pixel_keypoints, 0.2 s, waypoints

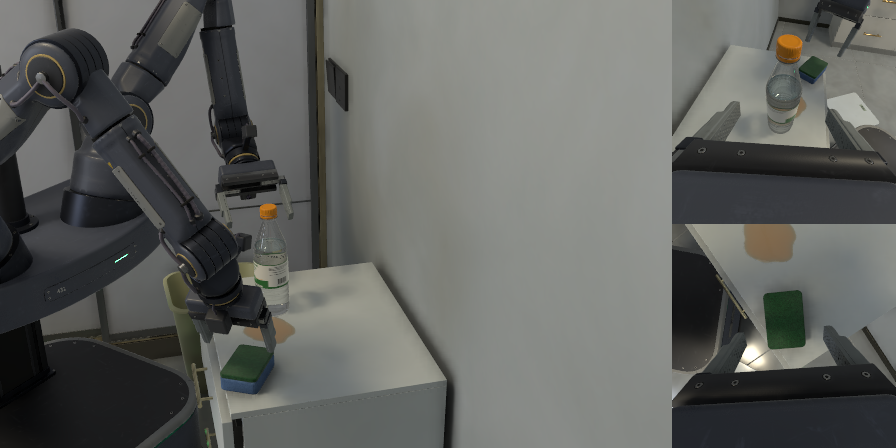R -157 185 1346, 12 67 73, 96 10 -25, 99. L -148 -15 1607, 29 79 -54, -95 14 -29, 110. Camera 1291, -1 -91 -41

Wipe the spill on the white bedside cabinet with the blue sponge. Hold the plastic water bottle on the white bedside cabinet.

R386604501371664501436678502 L409420498
